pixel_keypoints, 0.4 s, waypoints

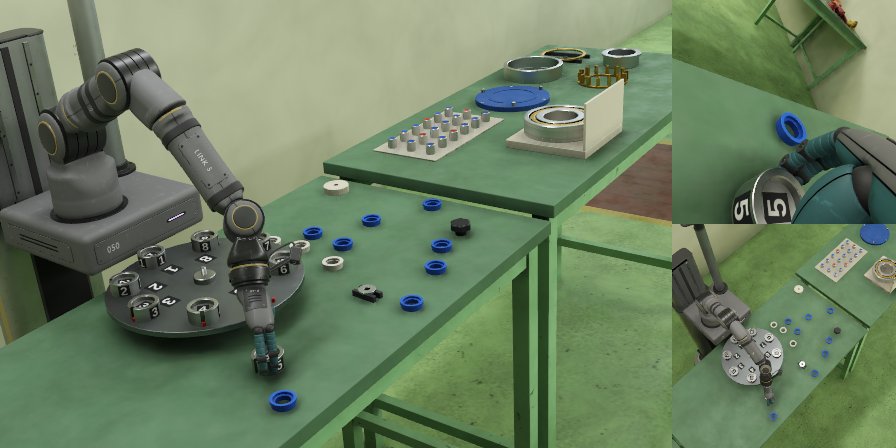R -106 209 1424, 9 91 41, 10 40 -91, 44, tips 13 10 105, 20 66 105, 5 67 105. Base. Camera 783, -9 -91 -41

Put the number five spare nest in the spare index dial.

R417533501421625495433646507t502533491i498484497m500482495 B500500500
